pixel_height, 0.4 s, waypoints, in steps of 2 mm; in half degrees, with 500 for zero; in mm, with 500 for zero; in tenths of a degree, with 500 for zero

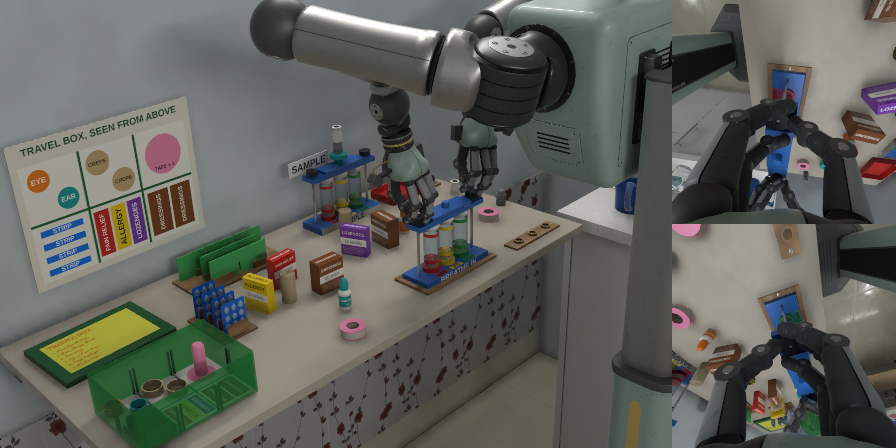R 241 695 1636, -8 99 -15, 49 -9 -87, 19, tips 0 -12 144, 23 2 142, 0 25 148, -23 2 142. L 111 698 1516, 18 98 3, -66 10 74, 20, tips 0 13 142, 23 3 140, 0 -24 149, -23 2 140. Base. Camera 1759, -3 42 91, 100 6 0

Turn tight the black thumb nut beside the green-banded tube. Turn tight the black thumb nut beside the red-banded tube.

R470184532500500500485t500512495i500500500m500471488r500500500 L413213531500487500485t500477489i500501499m500534486r500502500 B500500500
